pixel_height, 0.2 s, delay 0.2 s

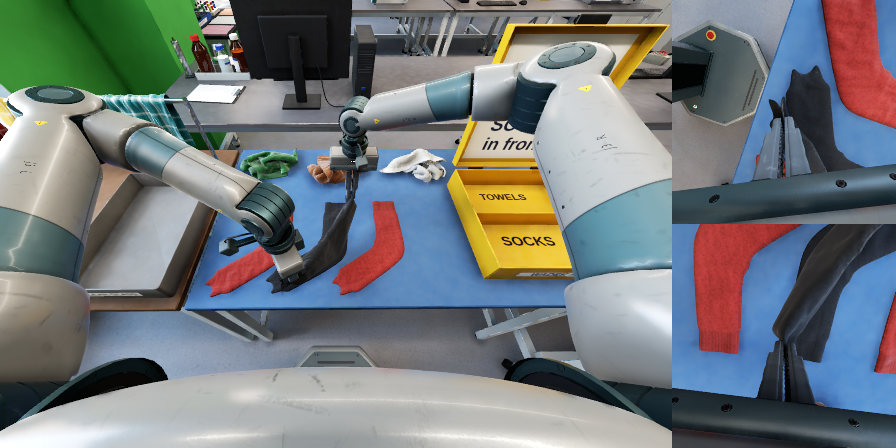R 48 539 502, 0 100 -1, -100 0 1, 4. L -112 538 225, 0 100 0, -49 0 87, 4. Base. Head 0 54. Camera 652, 0 82 58, 100 0 0

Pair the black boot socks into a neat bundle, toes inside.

R341198069500500500498 L284274070500500500499 B500500500
